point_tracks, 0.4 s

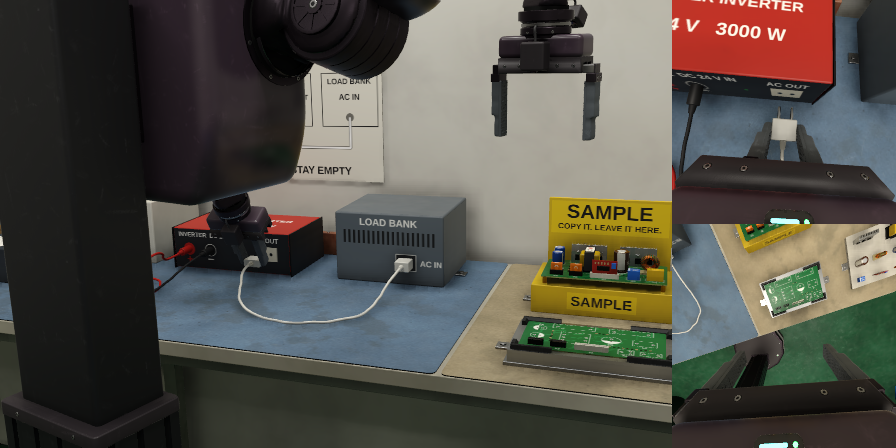R 274 -126 1051, 3 97 22, 81 10 -58, 110. L -163 67 1575, 22 73 65, 93 5 -37, 34. Base. Camera 468, -4 -97 -23
0: (544.6, 34.6, 1.024)
1: (496.7, 126.2, 1.088)
2: (591.3, 129.7, 1.013)
10: (234.3, 211.8, 1.498)
11: (264.6, 257.6, 1.565)
12: (240.4, 255.7, 1.585)
base: (0.000, 0.000, 0.000)

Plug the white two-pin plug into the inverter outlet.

0: (544.8, 34.6, 1.024)
1: (496.7, 126.2, 1.088)
2: (591.4, 129.8, 1.014)
10: (240.3, 208.7, 1.524)
11: (262.6, 253.5, 1.597)
12: (253.6, 252.9, 1.604)
